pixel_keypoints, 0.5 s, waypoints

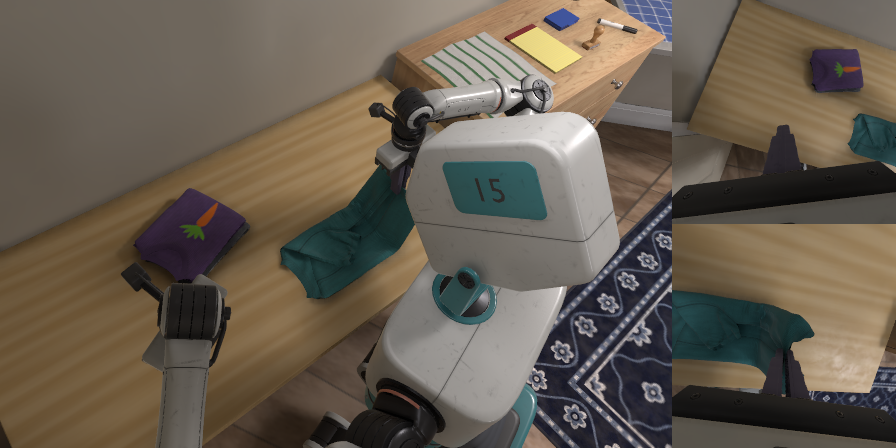R 146 -88 1171, 0 51 86, 78 -55 32, 6. L -246 179 798, -32 31 90, 45 -78 43, 0. Base. Camera 1027, 10 -57 -81

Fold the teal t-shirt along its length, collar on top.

R548404466544453473550445470 L349652500350656501341677498 B500500500
